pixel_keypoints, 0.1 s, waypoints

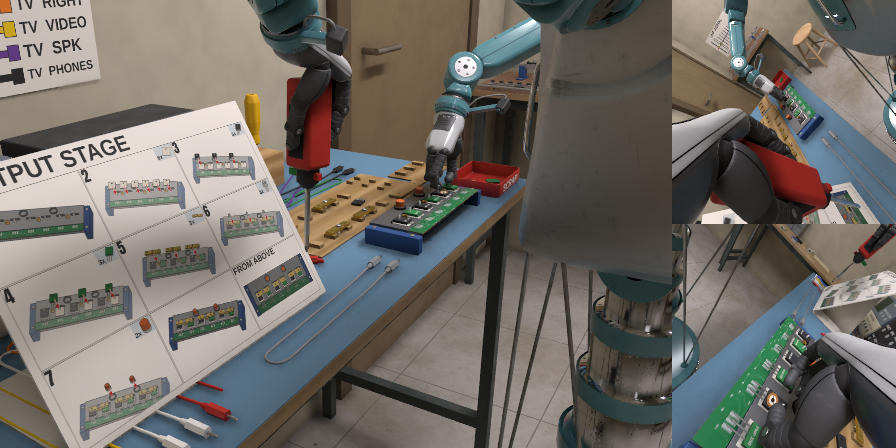R 198 -67 1242, 0 94 35, -52 30 -80, 14, tips 18 26 106, 17 67 108, 6 43 74. L -23 -108 819, -14 88 45, -51 33 -80, 35, tips 3 -13 123, 22 -62 125, 3 -66 126. Base. Camera 453, -1 -93 -37

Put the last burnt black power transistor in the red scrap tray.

R607363505607454502601460506t500500500i500500499m499500500 L494220499472373508489362492t504475496i499512495m500509497 B500500500
